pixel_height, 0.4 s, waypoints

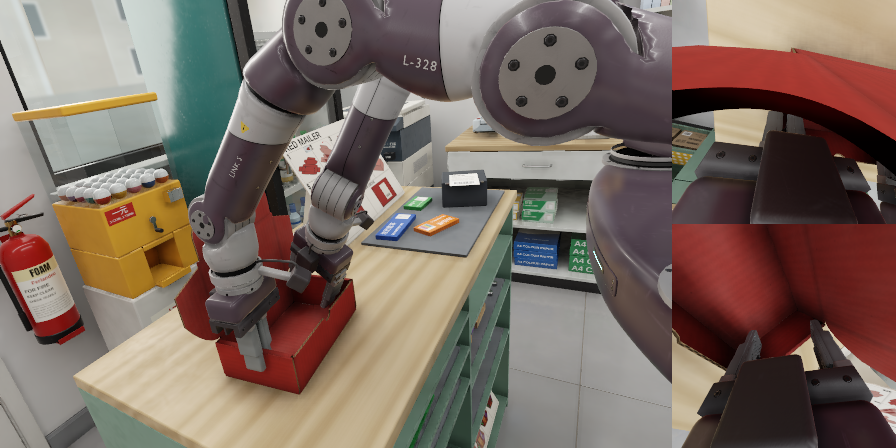R -97 373 654, -33 87 37, -68 -49 54, 72. L -165 381 478, 0 100 -1, 42 0 91, 9. Base. Camera 432, -5 37 93, 99 14 0

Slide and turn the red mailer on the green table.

R311286056499501499499 L258360047500500499491 B501497506
